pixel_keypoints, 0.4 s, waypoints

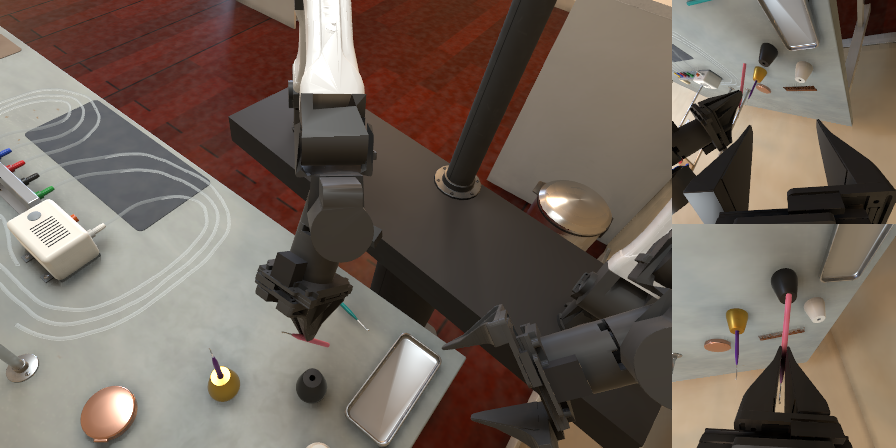R -34 136 550, -32 92 25, 75 40 -52, 6. L 143 170 472, -84 40 36, 36 92 -18, 75. Camera 655, 8 -62 -78

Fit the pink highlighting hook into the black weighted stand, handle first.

R513557513473687463487696481
